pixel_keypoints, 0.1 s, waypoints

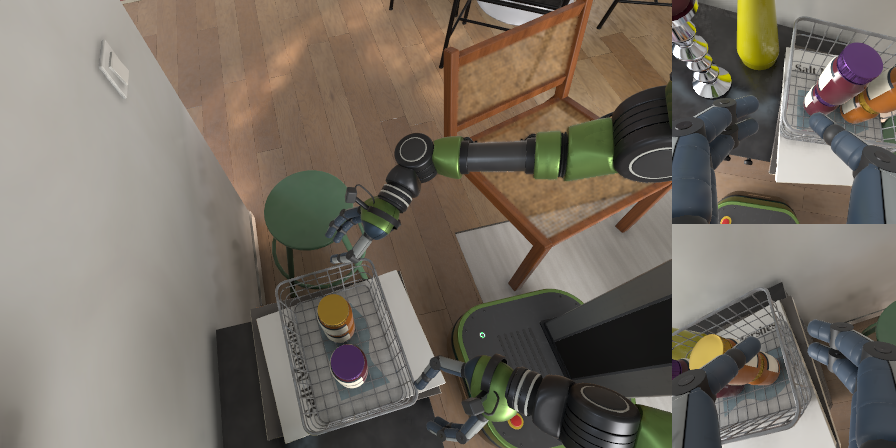R 0 45 760, -69 52 50, -4 -72 69, 43, tips 0 -30 145, 12 29 146, -12 29 146. L 157 297 619, -65 49 58, -32 -87 37, 46, tips 0 32 145, 12 -31 146, -12 -31 146. Camera 1623, -8 -45 -89

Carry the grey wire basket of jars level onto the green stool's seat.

R518507477475575470473535478t500497500i500502500m500502500 L637729497567735491588799487t500501500i500499500m500499500
